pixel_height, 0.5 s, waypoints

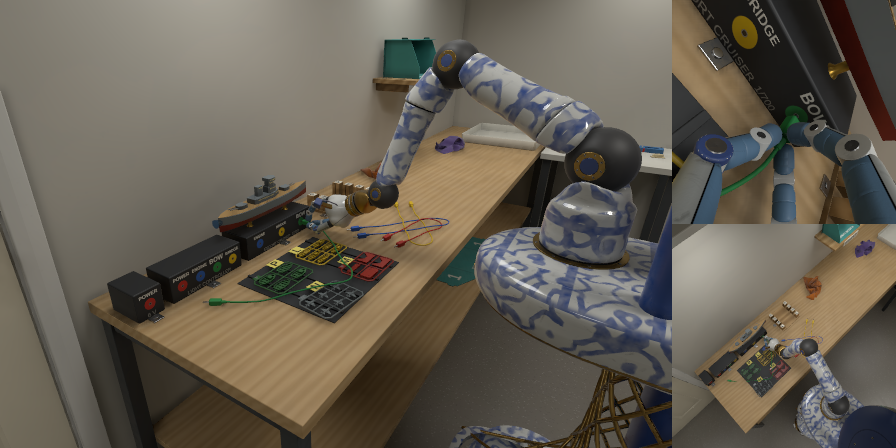R -68 475 1085, -72 50 47, 27 -42 87, 7, tips 0 -11 147, 11 6 146, -11 6 147. Base. Camera 514, 0 41 91, 100 0 0

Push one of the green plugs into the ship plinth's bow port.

R307219042501500501493t500507496i493496496m506497495
